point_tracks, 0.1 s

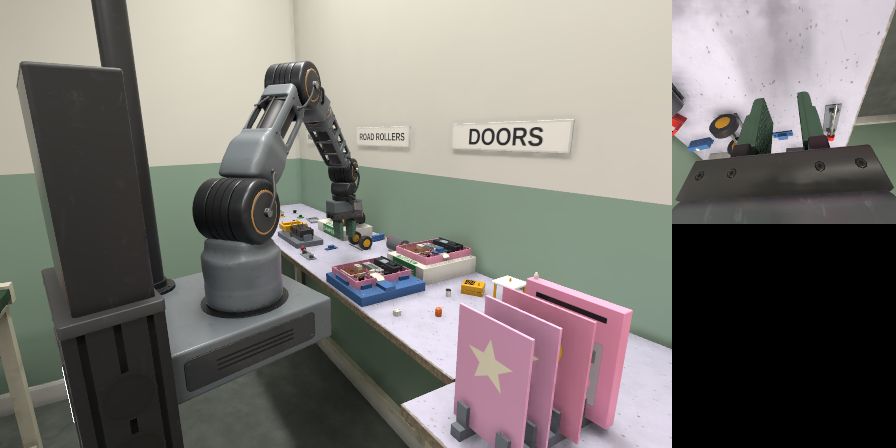R 26 28 1143, 3 97 23, -86 14 -49, 30. Base. Camera 385, -2 -97 -23
0: (342.9, 192.7, 1.115)
1: (350.8, 231.0, 1.155)
2: (336.7, 233.6, 1.131)
base: (0.000, 0.000, 0.000)

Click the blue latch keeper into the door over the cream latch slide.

0: (336.8, 189.7, 1.175)
1: (344.4, 226.3, 1.216)
2: (331.0, 228.6, 1.191)
